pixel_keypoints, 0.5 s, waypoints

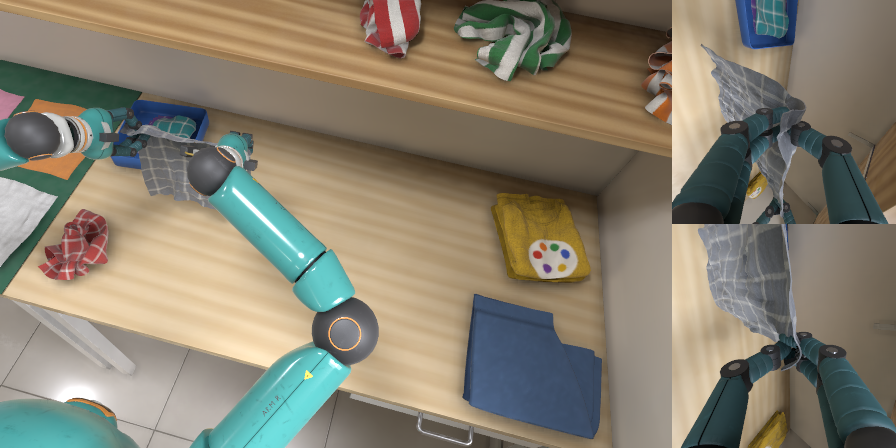R -183 -139 914, -1 -26 96, 18 -95 -26, 0, tips 0 -1 144, 12 3 147, -12 4 148. L -393 -182 935, 30 -20 93, 15 -96 -25, 0, tips 0 4 145, 12 -2 146, -12 -2 147. Base. Camera 1842, 6 -53 -84

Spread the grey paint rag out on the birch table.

R396407505406402504408387504t500527481i500476485m500475485 L257359491303346492301366494t500472481i500522487m500524485
